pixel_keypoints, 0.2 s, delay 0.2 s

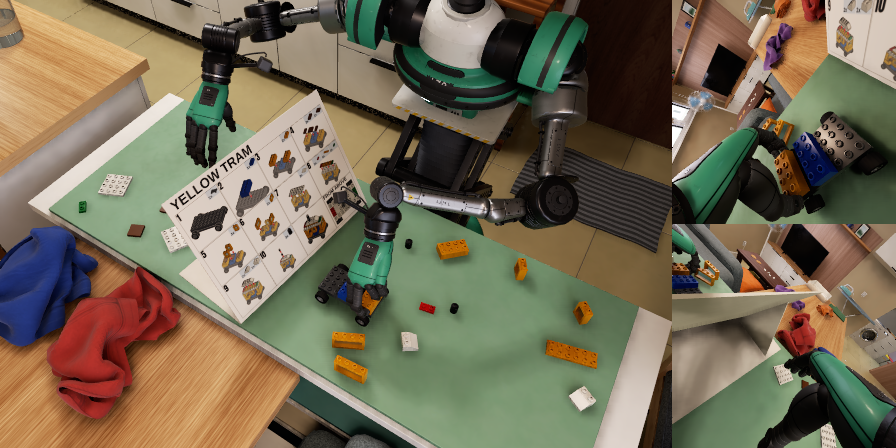R -251 -173 1199, 0 62 79, -31 75 -59, 96, tips 15 -12 123, 21 106 124, 4 106 125, -13 107 122, -28 104 102. L 70 144 1100, 24 70 67, 54 -67 51, 57, tips 16 -9 124, 24 -82 125, 6 -81 125, -10 -43 56, -22 -42 51. Base. Camera 1017, 0 -62 -78

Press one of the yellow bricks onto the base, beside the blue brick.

R375316500t500500500i500500500m500500500r500500500l500500500 L522545503542588499527622506t503464493i499519497m499518496r500500500l501501501 B500500500
